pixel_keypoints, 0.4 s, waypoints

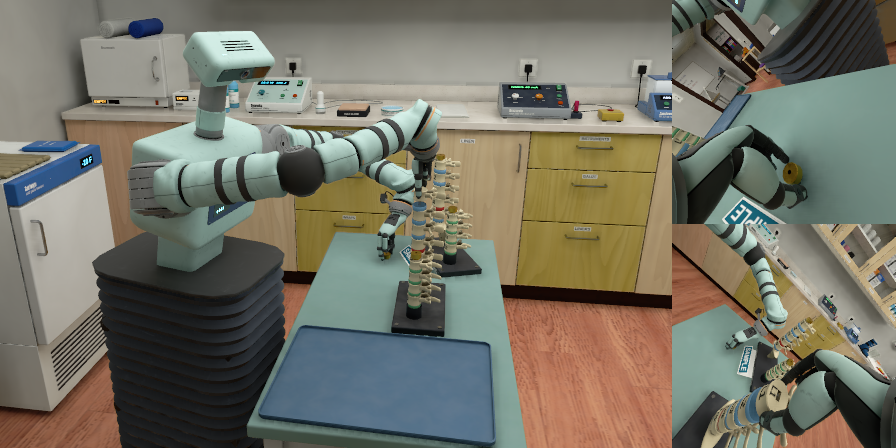R 195 -78 1419, 1 93 36, 34 -34 88, 24, tips 13 13 104, 13 62 106, 5 38 53. L 141 83 1739, 1 93 36, 53 -31 79, 21, tips 13 -16 105, 13 -62 105, 5 -37 63. Base. Camera 724, -1 -93 -36

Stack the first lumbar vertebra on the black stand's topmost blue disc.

R586376502582455507585450498t501508499i501491499m500500500 L550482500554538502545547498t500500500i500500500m500499500 B500500500
